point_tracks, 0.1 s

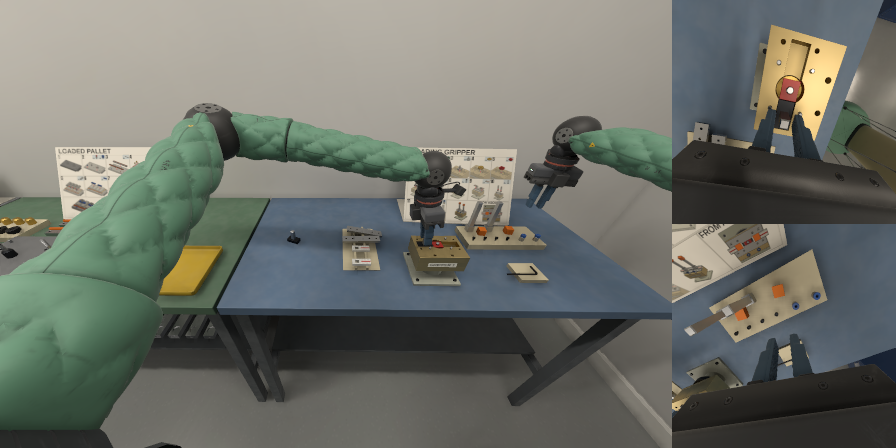R 628 -65 706, 1 81 58, 97 13 -20, 18. L 262 39 652, 17 80 57, -1 58 -81, 24. Base. Camera 544, -1 -81 -58
0: (555.8, 165.8, 0.637)
1: (527.5, 201.8, 0.710)
2: (541.3, 203.1, 0.703)
10: (427.7, 201.1, 0.584)
11: (427.6, 241.4, 0.634)
12: (422.8, 231.8, 0.670)
base: (0.000, 0.000, 0.000)

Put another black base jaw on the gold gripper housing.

0: (555.7, 165.8, 0.637)
1: (527.4, 201.8, 0.710)
2: (541.2, 203.1, 0.703)
10: (428.9, 195.9, 0.575)
11: (429.0, 237.9, 0.623)
12: (423.4, 227.1, 0.664)
